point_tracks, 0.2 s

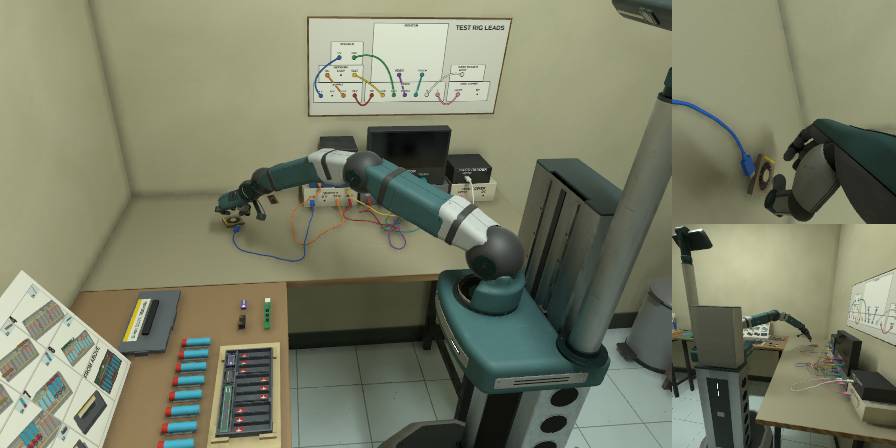R -321 -31 1521, -3 39 92, -100 -4 -2, 13, tips 17 27 106, 17 67 108, 6 43 74. Base. Camera 1633, 2 -86 -51
0: (227.9, 196.6, 1.411)
1: (239.6, 213.5, 1.521)
2: (229.2, 213.1, 1.521)
3: (0.017, 0.027, 0.106)
4: (0.017, 0.067, 0.108)
5: (0.006, 0.043, 0.074)
base: (0.000, 0.000, 0.000)

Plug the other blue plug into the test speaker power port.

0: (228.6, 205.7, 1.423)
1: (240.2, 221.8, 1.534)
2: (229.8, 221.4, 1.533)
3: (0.017, 0.027, 0.107)
